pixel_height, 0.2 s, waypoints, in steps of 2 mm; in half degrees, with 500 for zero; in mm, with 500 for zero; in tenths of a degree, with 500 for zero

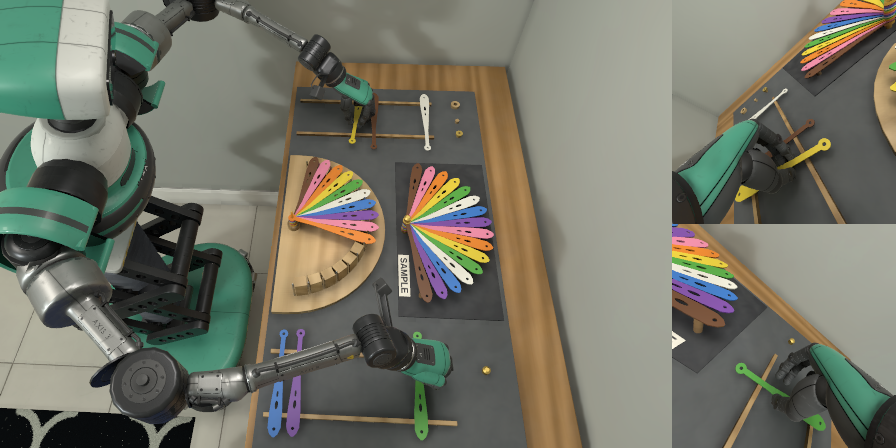R 158 922 252, -1 100 0, 100 1 -1, 21, tips 15 29 125, 24 65 126, 6 65 126, -10 41 66, -21 39 59. L 49 929 889, 1 100 0, -99 1 10, 7, tips 14 -33 125, 24 -54 126, 6 -56 125, -10 -41 62, -22 -39 56. Base. Camera 1768, -1 85 53, 100 1 0

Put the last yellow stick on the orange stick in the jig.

R421365423500500500501t500500500i500501500m500500500r500500499l500500499 L353117441501520500493t501492498i500503499m500502499r500500500l500500500 B500500500
